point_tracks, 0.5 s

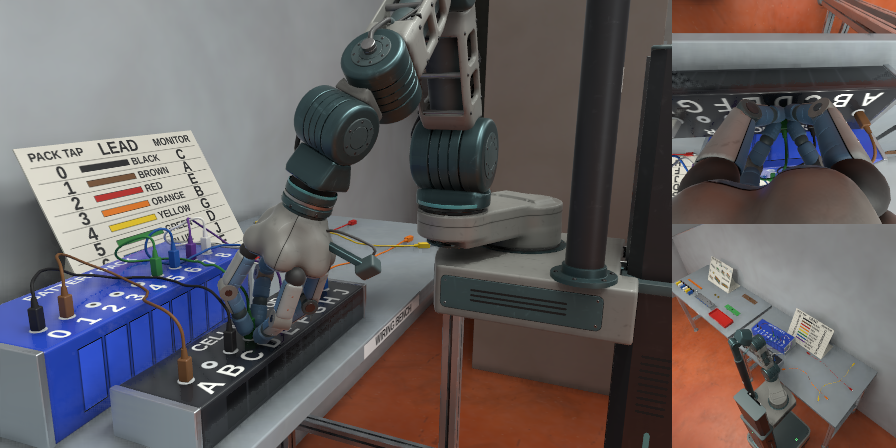R -91 123 728, -35 88 32, -89 -21 -40, 8, tips 0 -9 156, 12 0 157, 0 18 156, -18 0 156. Base. Camera 360, -1 -97 -23
0: (292.6, 237.9, 0.690)
1: (271.1, 325.7, 0.734)
2: (249.4, 322.4, 0.722)
3: (0.000, -0.009, 0.156)
4: (0.012, 0.000, 0.157)
5: (0.000, 0.018, 0.156)
6: (-0.018, 0.000, 0.156)
base: (0.000, 0.000, 0.000)

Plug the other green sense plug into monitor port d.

0: (290.5, 242.3, 0.692)
1: (278.3, 330.9, 0.740)
2: (240.1, 325.6, 0.721)
3: (0.000, -0.026, 0.158)
4: (0.026, 0.000, 0.159)
5: (0.000, 0.023, 0.158)
6: (-0.023, 0.000, 0.158)
